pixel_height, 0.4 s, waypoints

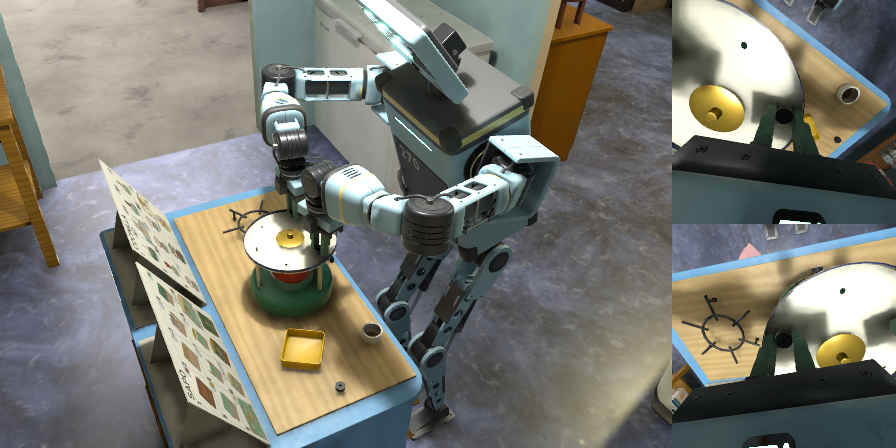R -89 1040 1294, 0 100 0, 51 0 -86, 22. L -17 1040 1153, -1 100 0, 71 0 -71, 23. Base. Camera 1247, 1 64 77, 100 -2 0

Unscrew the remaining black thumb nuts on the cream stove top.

R293210207499400501478 L319246207501400500478 B500500500
